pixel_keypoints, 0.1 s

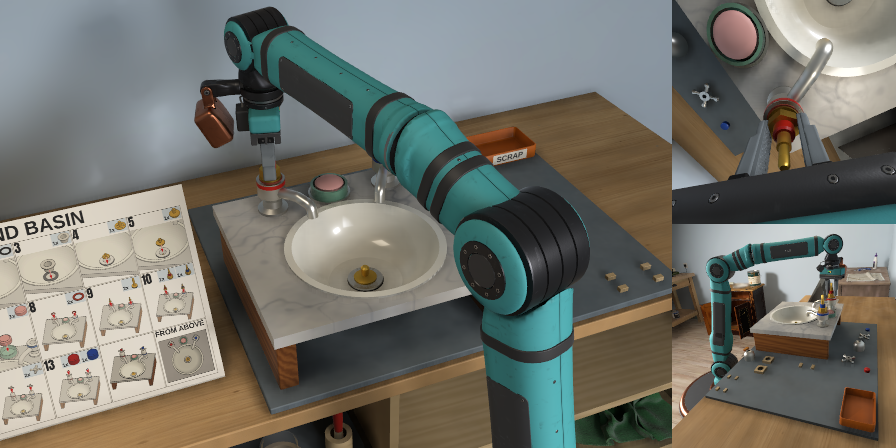R -110 -95 1367, 3 82 58, 8 57 -81, 30. Camera 924, -3 -81 -58

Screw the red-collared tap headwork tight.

R427315500439405495427420506
